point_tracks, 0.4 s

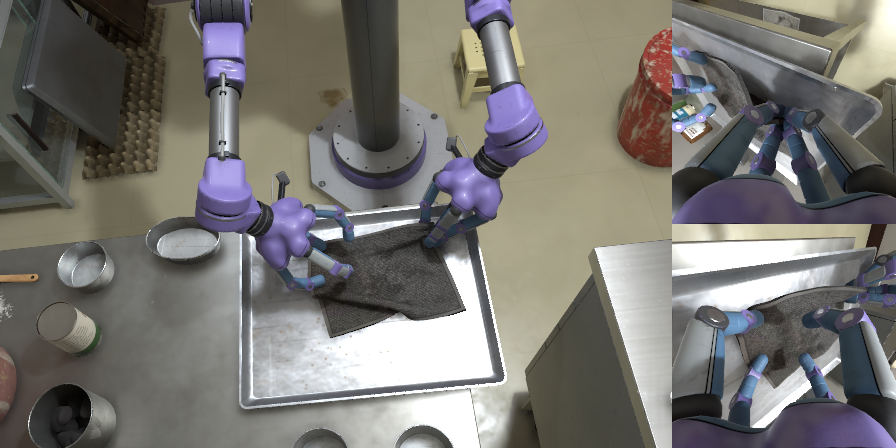R -8 63 1162, 67 37 65, 50 42 -76, 81, tips 0 -52 180, 48 0 179, 0 48 179, -52 0 180. L 192 21 1174, -42 67 61, 41 -46 79, 0, tips 0 10 181, 13 3 181, -1 -10 184, -9 1 183. Camera 1094, -10 -47 -88
0: (286.5, 233.4, 1.084)
1: (318.5, 244.0, 1.200)
2: (344.4, 268.1, 1.123)
3: (0.000, -0.052, 0.180)
4: (0.048, 0.000, 0.179)
5: (0.000, 0.048, 0.179)
6: (-0.052, 0.000, 0.180)
10: (467.0, 190.8, 1.101)
11: (434.7, 231.6, 1.182)
12: (431.7, 236.4, 1.166)
13: (0.000, 0.010, 0.181)
14: (0.013, 0.003, 0.181)
15: (-0.001, -0.010, 0.184)
16: (-0.009, 0.001, 0.183)

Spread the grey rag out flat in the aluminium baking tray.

0: (286.3, 234.0, 1.091)
1: (319.8, 245.7, 1.202)
2: (342.5, 267.0, 1.134)
3: (0.000, -0.045, 0.179)
4: (0.043, 0.000, 0.179)
5: (0.000, 0.043, 0.179)
6: (-0.044, 0.000, 0.179)
10: (467.1, 190.9, 1.101)
11: (434.7, 231.7, 1.182)
12: (431.8, 236.5, 1.166)
13: (0.000, -0.020, 0.161)
14: (-0.026, 0.000, 0.152)
15: (0.000, 0.036, 0.152)
16: (0.036, 0.000, 0.153)
